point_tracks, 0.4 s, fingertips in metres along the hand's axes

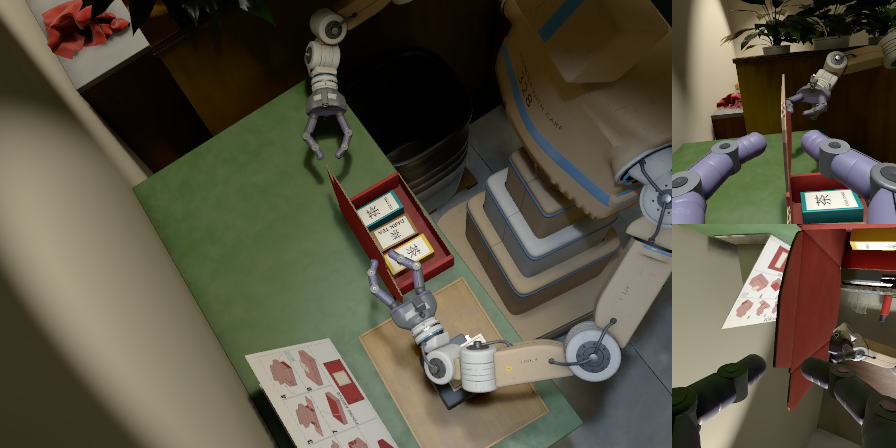R -15 -160 1671, 7 97 -23, 100 -8 -5, 24, tips 0 -21 146, 0 20 147. L 98 75 1488, -48 -81 32, 87 -48 9, 23, tips 0 20 146, 0 -20 147. Base. Camera 2549, -14 -33 -93
0: (324.9, 101.9, 1.698)
1: (318.7, 152.5, 1.672)
2: (338.0, 150.9, 1.670)
3 thumb: (0.000, -0.021, 0.146)
4 index: (0.000, 0.020, 0.147)
10: (414.7, 311.3, 1.449)
11: (393.2, 255.1, 1.490)
12: (374.4, 265.6, 1.486)
13 thumb: (0.000, 0.020, 0.146)
14 index: (0.000, -0.020, 0.147)
base: (0.000, 0.000, 0.000)

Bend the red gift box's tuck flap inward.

0: (323.8, 101.1, 1.697)
1: (317.7, 151.7, 1.670)
2: (337.1, 150.1, 1.668)
10: (413.3, 308.3, 1.451)
11: (391.6, 252.2, 1.492)
12: (372.9, 262.7, 1.488)
